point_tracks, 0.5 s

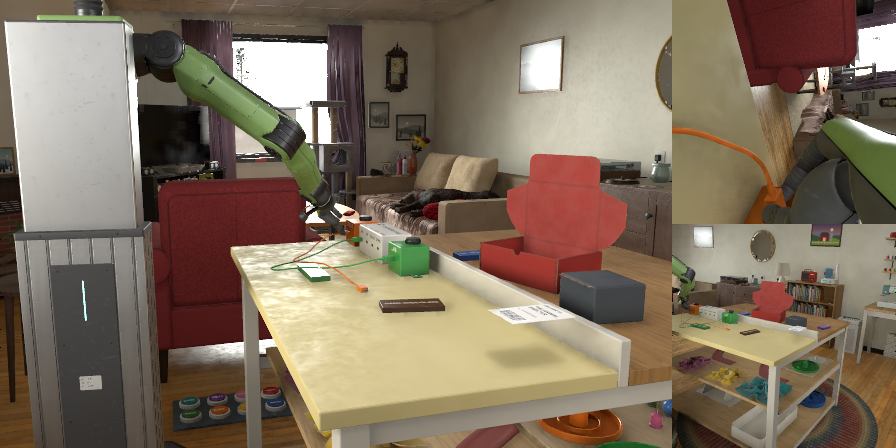R 22 20 1929, 68 66 34, -33 -14 93, 0, tips 22 39 122, 15 65 127, 6 45 63, -10 44 55. Base. Camera 387, -1 -99 -17
0: (315.8, 204.1, 1.889)
1: (343.0, 229.8, 1.920)
2: (340.8, 228.9, 1.939)
3: (0.022, 0.039, 0.122)
4: (0.015, 0.065, 0.127)
5: (0.006, 0.045, 0.063)
6: (-0.010, 0.044, 0.055)
base: (0.000, 0.000, 0.000)

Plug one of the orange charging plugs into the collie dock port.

0: (316.0, 204.2, 1.889)
1: (343.4, 230.3, 1.916)
2: (340.4, 228.9, 1.942)
3: (0.022, 0.032, 0.122)
4: (0.014, 0.075, 0.126)
5: (0.006, 0.044, 0.065)
6: (-0.010, 0.043, 0.057)
